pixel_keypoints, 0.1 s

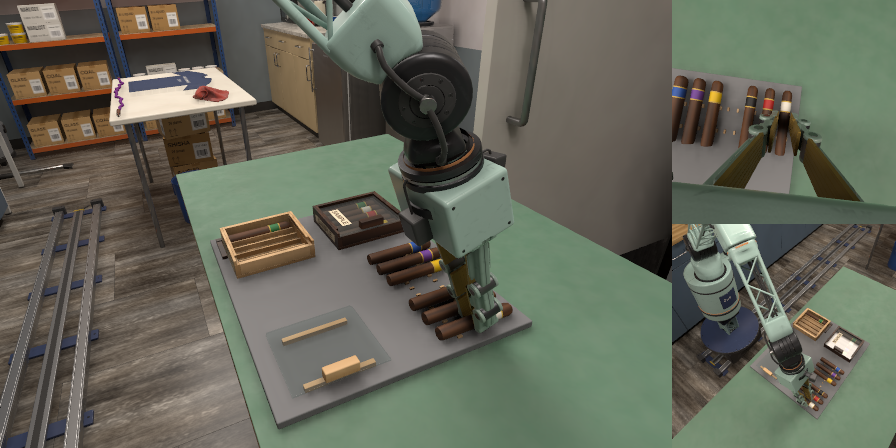R 198 119 620, 34 76 56, 40 43 -81, 23. Camera 1261, -5 -87 -49

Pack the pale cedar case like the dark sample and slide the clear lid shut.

R623535502628613502648640502
